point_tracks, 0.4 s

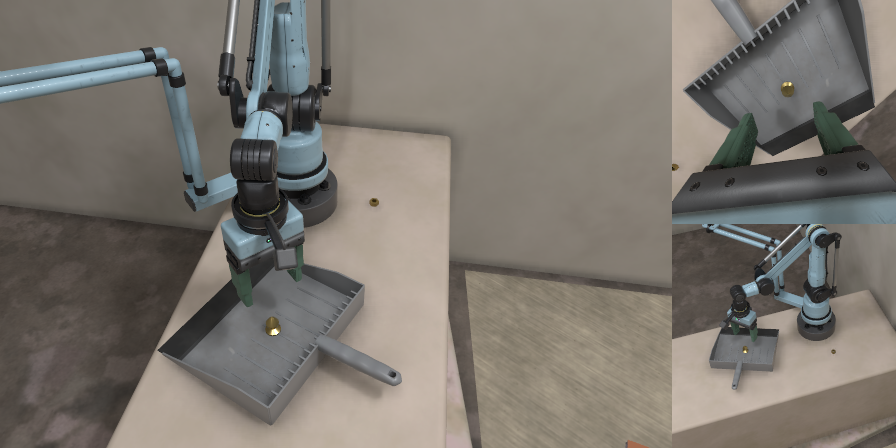R -95 83 745, 0 73 68, -82 39 -43, 70. Camera 670, 0 -73 -68
0: (261.1, 219.0, 0.664)
1: (295.5, 267.7, 0.764)
2: (240.7, 295.2, 0.726)

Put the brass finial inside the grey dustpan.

0: (259.8, 192.8, 0.650)
1: (295.1, 245.9, 0.751)
2: (239.3, 272.7, 0.713)
